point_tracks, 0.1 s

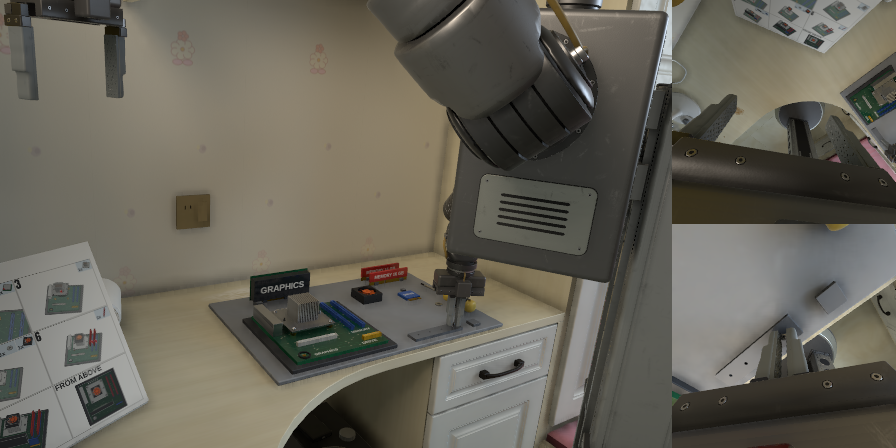R 280 228 1316, -7 96 28, 100 5 8, 8. L -303 -158 643, -7 96 27, 41 -22 88, 110. Base. Camera 1351, 7 -96 -27
0: (459.2, 271.9, 1.283)
1: (447.0, 319.0, 1.315)
2: (458.6, 319.4, 1.317)
10: (67.4, -24.9, 0.610)
11: (116.5, 86.8, 0.700)
12: (22.7, 87.3, 0.585)
base: (0.000, 0.000, 0.000)

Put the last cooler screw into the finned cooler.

0: (458.9, 271.9, 1.284)
1: (447.3, 319.0, 1.316)
2: (457.6, 319.3, 1.318)
10: (67.6, -25.1, 0.610)
11: (116.7, 86.7, 0.700)
12: (23.0, 87.1, 0.585)
